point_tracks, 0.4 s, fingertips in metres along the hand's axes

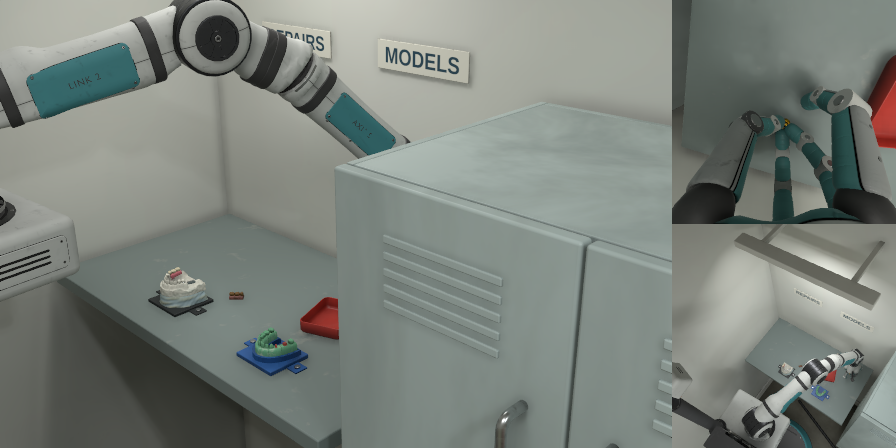R 130 161 1415, 3 93 37, -27 -35 90, 3, tips 0 -12 146, 43 -14 146, 6 5 146, -6 5 146, -43 -14 147. Base. Camera 695, -2 -93 -37
0: (412.9, 253.2, 1.370)
1: (414.9, 321.5, 1.404)
2: (410.1, 315.3, 1.425)
3 thumb: (0.000, -0.012, 0.146)
4 index: (0.043, -0.014, 0.146)
5 middle: (0.006, 0.005, 0.146)
6 ring: (-0.006, 0.005, 0.146)
7 little: (-0.043, -0.014, 0.147)
base: (0.000, 0.000, 0.000)

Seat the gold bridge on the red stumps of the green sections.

0: (413.1, 253.7, 1.370)
1: (416.3, 323.6, 1.399)
2: (409.0, 314.0, 1.431)
3 thumb: (0.000, -0.021, 0.146)
4 index: (0.042, -0.014, 0.147)
5 middle: (0.008, 0.012, 0.146)
6 ring: (-0.008, 0.012, 0.146)
7 little: (-0.042, -0.014, 0.147)
